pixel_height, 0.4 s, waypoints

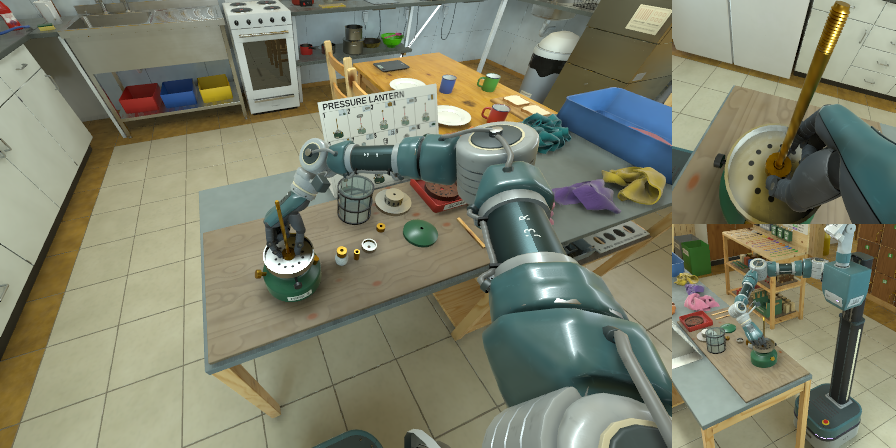R -111 502 367, 10 91 -41, -98 1 -22, 12, tips 16 28 124, 15 66 125, 7 45 63, -10 43 56, -22 42 51. Base. Head -20 48. Camera 622, 0 74 67, 100 0 0

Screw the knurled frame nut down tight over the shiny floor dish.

R288250119501533502504t500496500i500503501m500500501r500500500l500500500 B500500500
